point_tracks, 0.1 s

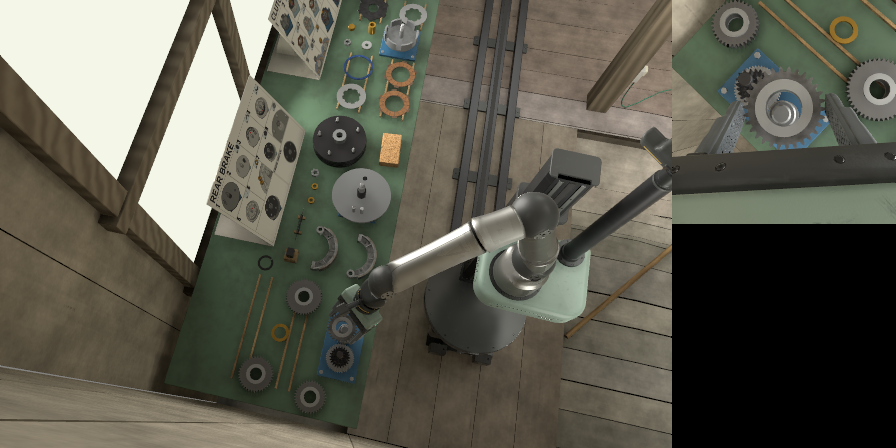R 20 269 1382, -42 59 69, -58 -76 30, 78. Base. Camera 2363, -2 -36 -93
0: (363.4, 302.8, 1.299)
1: (353.5, 340.5, 1.367)
2: (331.8, 310.0, 1.397)
base: (0.000, 0.000, 0.000)

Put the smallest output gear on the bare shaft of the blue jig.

0: (366.3, 303.4, 1.305)
1: (355.2, 339.4, 1.374)
2: (335.8, 312.1, 1.400)
